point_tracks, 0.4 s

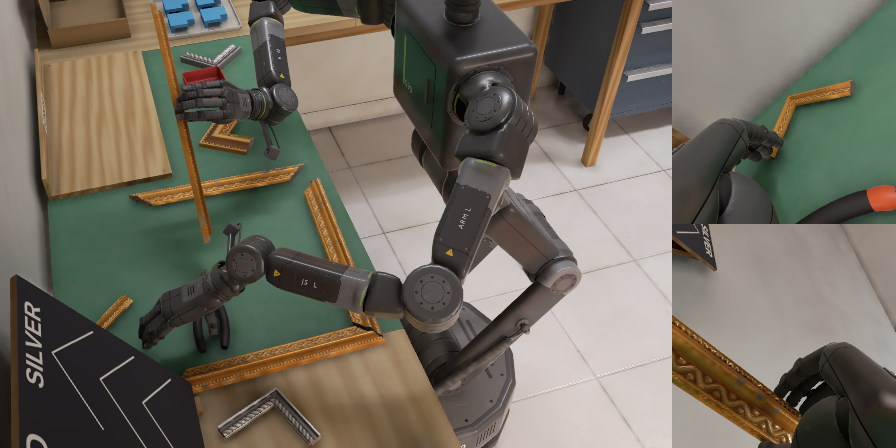R -294 -210 1477, -97 14 -18, 18 -1 -98, 40, tips 15 15 124, 21 69 126, 4 70 126, -12 67 121, -28 87 110. L -280 192 1374, -19 74 64, 96 0 28, 96, tips 15 12 123, 21 -106 124, 4 -107 125, -12 -107 122, -28 -104 102. Base. Camera 1109, 0 -73 -69
0: (244.6, 107.0, 1.499)
1: (183.0, 116.5, 1.507)
2: (182.4, 111.8, 1.448)
3: (0.015, 0.015, 0.124)
4: (0.021, 0.069, 0.126)
5: (0.004, 0.070, 0.126)
6: (-0.012, 0.067, 0.121)
7: (-0.028, 0.087, 0.110)
10: (183.1, 284.0, 1.297)
11: (211.6, 329.1, 1.391)
12: (145.8, 331.5, 1.358)
13: (0.015, 0.012, 0.123)
14: (0.021, -0.106, 0.124)
15: (0.004, -0.107, 0.125)
16: (-0.012, -0.107, 0.122)
17: (-0.028, -0.104, 0.102)
base: (0.000, 0.000, 0.000)

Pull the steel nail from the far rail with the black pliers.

0: (243.1, 116.8, 1.503)
1: (181.3, 125.8, 1.501)
2: (181.5, 122.6, 1.457)
3: (0.018, 0.055, 0.111)
4: (0.020, 0.045, 0.118)
5: (0.004, 0.057, 0.121)
6: (-0.012, 0.064, 0.120)
7: (-0.028, 0.088, 0.110)
10: (197.3, 282.3, 1.302)
11: (224.7, 327.4, 1.396)
12: (159.5, 329.7, 1.363)
13: (0.015, 0.012, 0.122)
17: (-0.028, -0.105, 0.102)
